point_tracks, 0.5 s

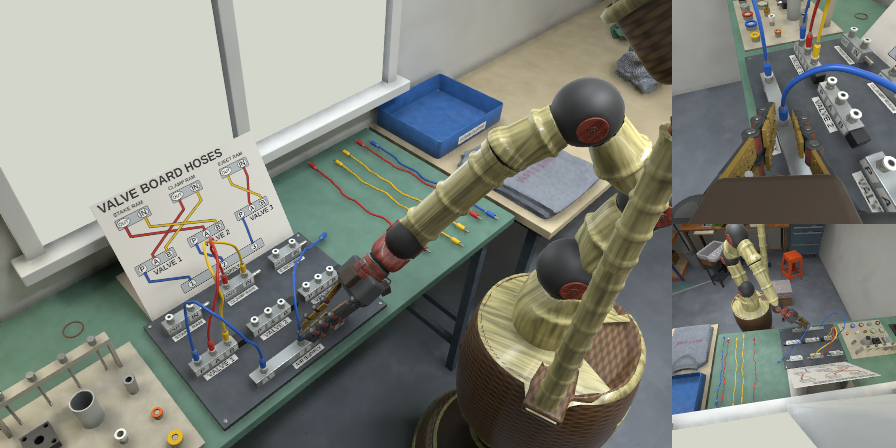R -56 220 1177, -72 68 16, -45 -62 64, 22. Base. Camera 1049, -1 -72 -69
0: (349.2, 288.9, 1.158)
1: (312.8, 333.6, 1.164)
2: (304.5, 318.9, 1.191)
base: (0.000, 0.000, 0.000)

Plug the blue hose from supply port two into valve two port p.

0: (357.5, 253.0, 1.142)
1: (327.1, 299.9, 1.169)
2: (317.2, 285.4, 1.191)
